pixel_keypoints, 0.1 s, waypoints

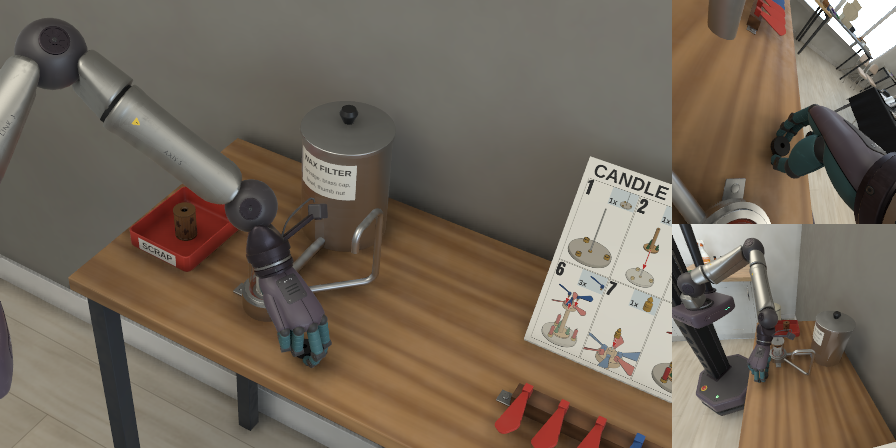R -49 186 1511, -3 76 64, 60 53 -60, 28, tips 15 25 125, 24 68 126, 7 68 125, -10 40 66, -22 39 60. Base. Camera 1133, 3 -76 -64

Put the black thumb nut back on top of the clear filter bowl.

R468595500459667499475694501t500503500i500497500m500497500r500500499l501500499 B500500500
